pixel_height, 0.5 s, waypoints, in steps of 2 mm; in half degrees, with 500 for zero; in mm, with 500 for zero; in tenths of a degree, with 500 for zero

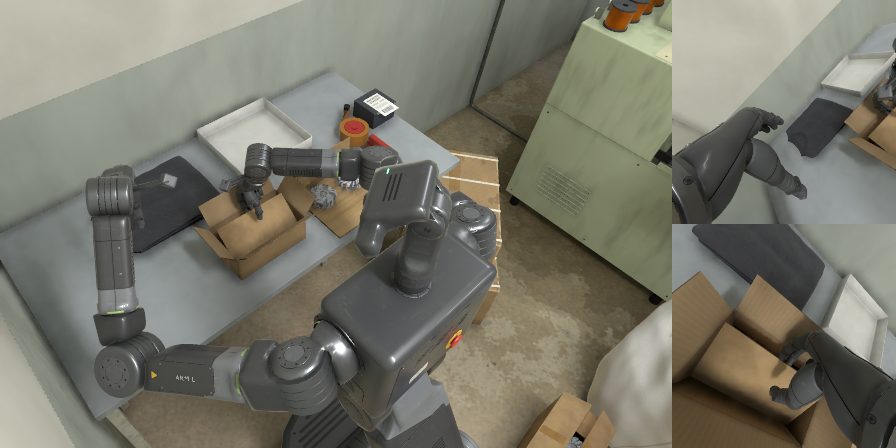R -185 1117 929, 23 94 -26, -63 35 70, 40, tips 15 19 124, 24 75 125, 6 75 125, -10 40 66, -21 39 59. L -401 842 724, -6 98 19, 37 20 -91, 96, tips 15 12 123, 21 -106 124, 4 -106 125, -13 -107 122, -28 -104 102. Base. Camera 2049, 4 78 62, 100 -5 0

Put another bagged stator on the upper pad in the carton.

R253204481500501500503t500497500i500502500m500502500r500500499l500500500 L134199603 B500500500
